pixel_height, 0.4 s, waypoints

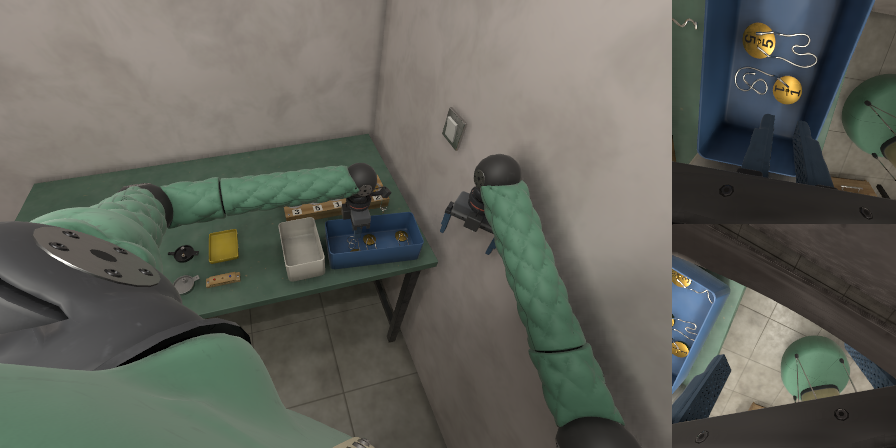R 331 652 511, 0 100 0, 82 0 -58, 110. L 61 769 629, 0 100 1, 17 1 -99, 20. Camera 901, 0 76 65, 100 0 0

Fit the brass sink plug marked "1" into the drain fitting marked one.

R465237248500500500500 L354250030499495500500
